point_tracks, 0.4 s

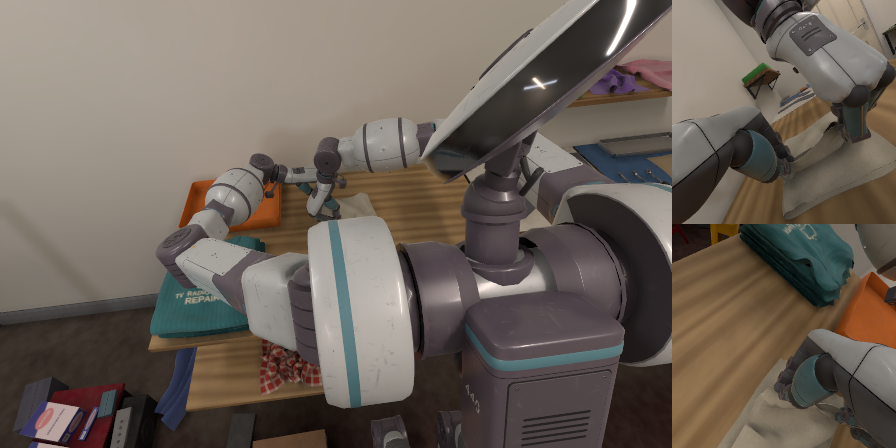R -2 -11 1170, 50 53 68, -84 49 23, 0, tips 17 51 153, 30 56 153, 4 64 155. L -42 -104 1263, 50 54 68, -84 49 23, 0, tips 20 -52 153, 31 -63 155, 5 -61 153. Base. Camera 1660, -6 -71 -71
0: (315.4, 199.4, 1.088)
1: (337.0, 218.4, 1.168)
2: (332.1, 221.3, 1.173)
3: (0.017, 0.051, 0.153)
4: (0.030, 0.056, 0.153)
5: (0.004, 0.064, 0.155)
10: (305.2, 173.8, 1.181)
11: (321.2, 196.0, 1.265)
12: (325.8, 193.2, 1.261)
13: (0.020, -0.052, 0.153)
14: (0.031, -0.063, 0.155)
15: (0.005, -0.061, 0.153)
base: (0.000, 0.000, 0.000)

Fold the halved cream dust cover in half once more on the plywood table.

0: (309.1, 203.3, 1.095)
1: (331.5, 221.6, 1.174)
2: (326.7, 224.6, 1.179)
3: (0.026, 0.089, 0.134)
4: (0.028, 0.036, 0.142)
5: (0.007, 0.051, 0.148)
10: (300.3, 177.3, 1.189)
11: (317.0, 198.9, 1.273)
12: (321.5, 196.1, 1.268)
13: (0.026, -0.090, 0.134)
14: (0.027, -0.035, 0.141)
15: (0.007, -0.051, 0.148)
